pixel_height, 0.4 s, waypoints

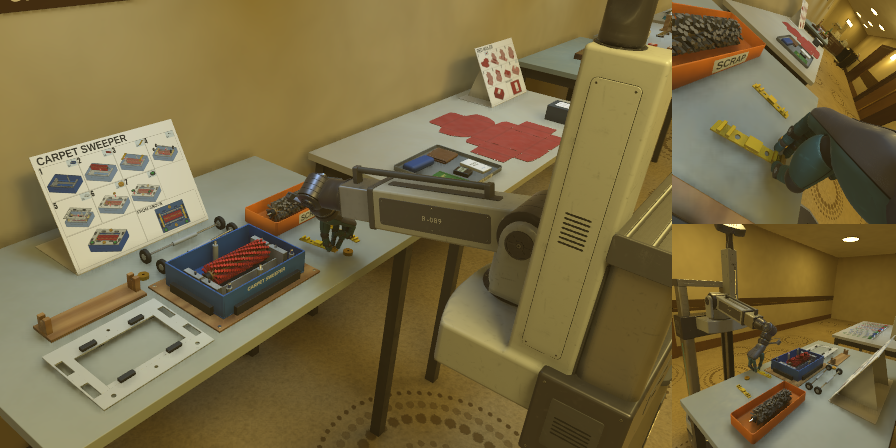R 57 873 1494, -1 100 0, 61 0 79, 12, tips 15 34 122, 24 61 122, 6 62 122, -8 28 65, -17 31 56. Base. Camera 912, 4 48 88, 100 -8 0

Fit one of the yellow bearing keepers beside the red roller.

R330230086500500500488t501508498i499496499m500495498r500500499l500500501 B500500500
